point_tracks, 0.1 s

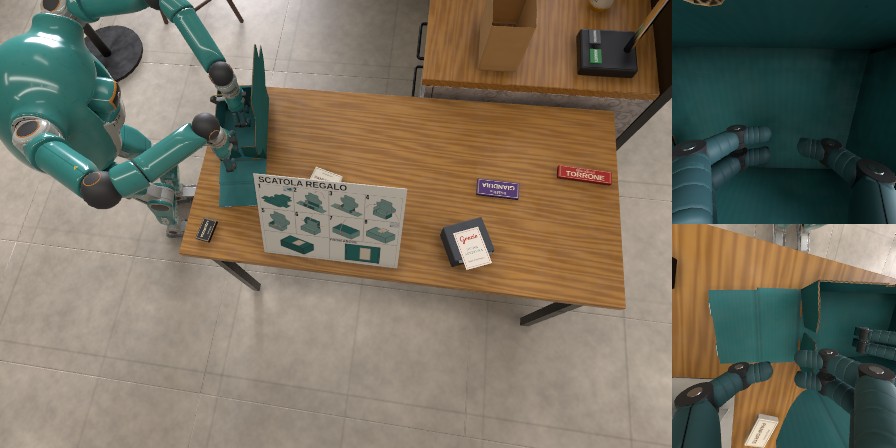R -321 -213 1413, 9 18 98, -9 -98 18, 20, tips 0 -20 130, 12 18 131, -12 17 130. L -311 -373 1577, 15 34 93, 2 -94 34, 25, tips 0 22 130, 12 -20 131, -12 -20 131. Base. Camera 1364, -8 -33 -94
0: (219.7, 141.3, 1.295)
1: (232.9, 161.0, 1.409)
2: (232.2, 148.8, 1.417)
3: (0.000, -0.020, 0.130)
4: (0.012, 0.018, 0.131)
5: (-0.012, 0.017, 0.130)
10: (233.7, 95.6, 1.466)
11: (246.6, 110.7, 1.585)
12: (245.5, 121.7, 1.570)
13: (0.000, 0.022, 0.130)
14: (0.012, -0.020, 0.131)
15: (-0.012, -0.020, 0.131)
base: (0.000, 0.000, 0.000)

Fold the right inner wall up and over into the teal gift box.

0: (220.1, 157.7, 1.295)
1: (232.2, 178.1, 1.407)
2: (232.4, 165.8, 1.416)
3: (0.000, -0.019, 0.130)
4: (0.012, 0.018, 0.130)
5: (-0.012, 0.018, 0.130)
10: (235.8, 100.1, 1.489)
11: (248.6, 114.7, 1.608)
12: (247.5, 125.5, 1.593)
13: (0.000, 0.021, 0.130)
